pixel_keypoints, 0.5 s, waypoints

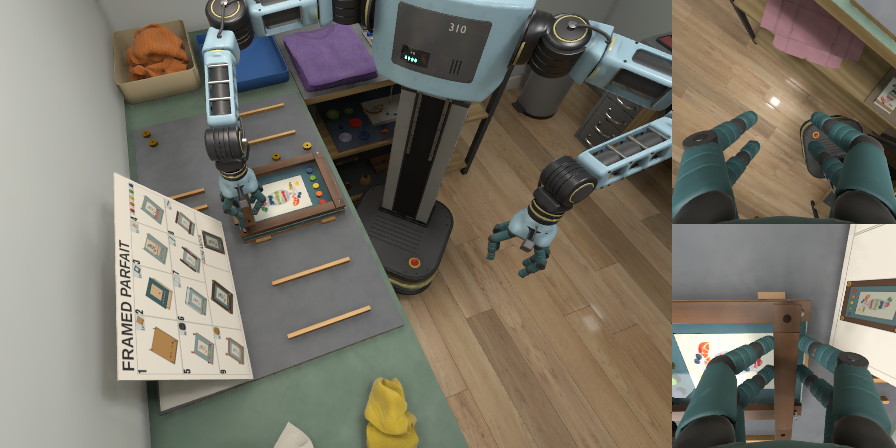R -226 -43 943, 0 55 84, -94 28 -19, 19, tips 19 -15 131, 19 20 131, -19 19 131, -19 -17 130. L 382 76 819, -14 69 71, -82 -48 31, 55, tips 19 35 131, 19 -35 131, -19 -35 131, -19 35 131. Base. Camera 1636, -1 -54 -84

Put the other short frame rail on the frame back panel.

R393436510409478508400482511t500520491i500468483m500468484r500529484 L700493500654536501689564499t500500500i500500500m500500500r500500500 B500500500
